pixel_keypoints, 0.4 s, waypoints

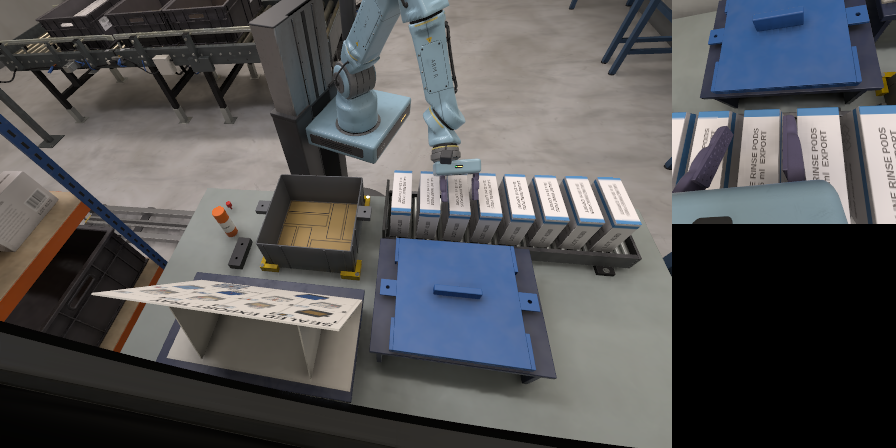R 273 -67 772, 5 100 5, -99 5 10, 61. Base. Camera 813, -12 -58 -80

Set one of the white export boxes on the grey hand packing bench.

R672375482687450482655450484 B500500500
